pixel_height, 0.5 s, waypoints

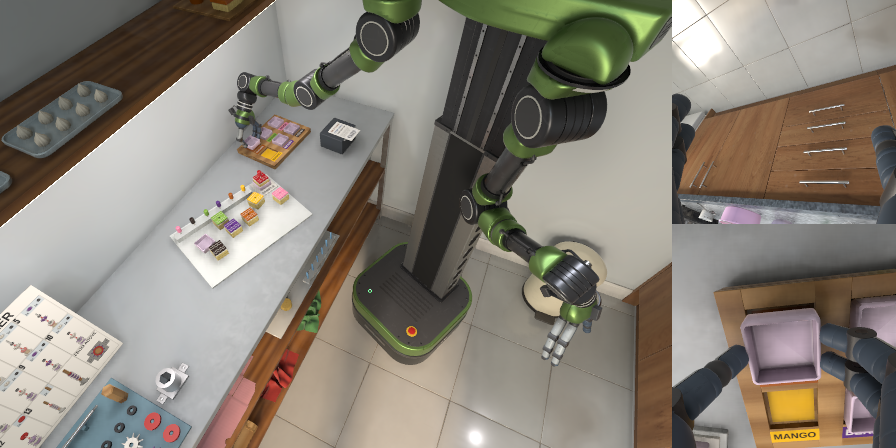R -389 1063 1221, 0 100 -1, 53 0 85, 50, tips 0 -34 145, 12 33 146, -12 33 147. L 532 904 301, 9 90 -42, 84 16 52, 126, tips 0 75 145, 12 -74 147, -12 -74 147. Base. Camera 1119, -2 81 59, 100 3 0

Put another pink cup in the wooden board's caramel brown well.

R250141044500500500485t500504500i500496499m500496500 L569341214 B500500500
